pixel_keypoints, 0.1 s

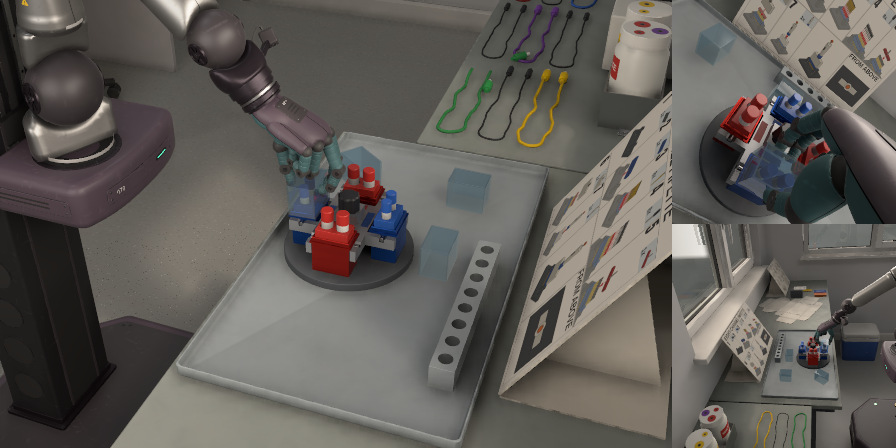R -38 -62 1237, 3 81 59, 94 18 -29, 34, tips 15 21 124, 24 70 125, 5 70 124, -10 43 56, -22 42 51. Base. Camera 778, -1 -82 -58

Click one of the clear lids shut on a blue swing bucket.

R470318498460425497485434500t505543482i497478493m500478491r499500501l501499501 B500500500
